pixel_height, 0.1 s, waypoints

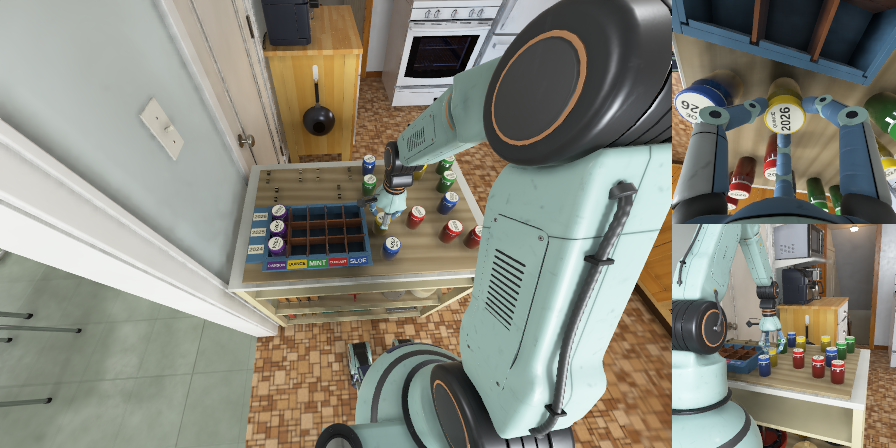R 153 598 396, 0 100 0, 20 0 98, 42, tips 0 -28 146, 26 15 146, -25 14 146. Base. Head -4 58. Camera 684, 0 85 53, 100 0 0

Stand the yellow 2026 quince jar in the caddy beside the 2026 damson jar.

R383217088501499499484t500522490i473484485m526485485 B500500500 E500499
